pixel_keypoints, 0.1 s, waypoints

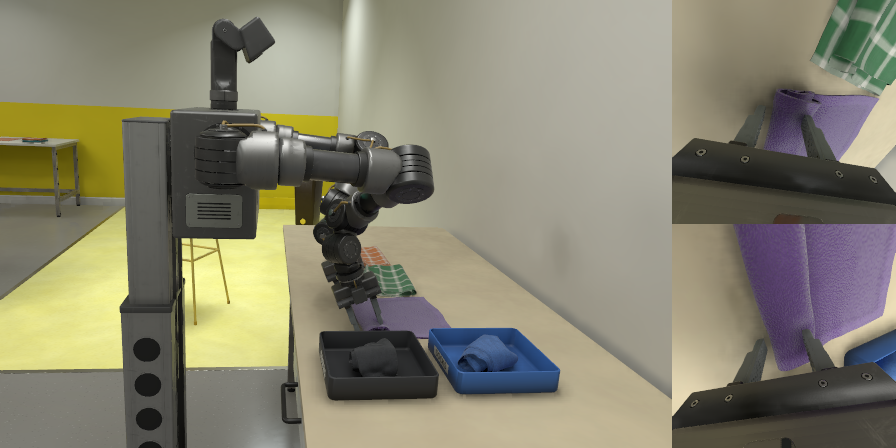R 80 248 1363, 32 91 26, 93 -35 7, 50. L 50 205 1557, 33 91 26, 93 -36 7, 51. Base. Camera 1385, 5 -97 -22

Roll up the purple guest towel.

R517586501522655502542644501 L505551500527602500508613501 B500500500
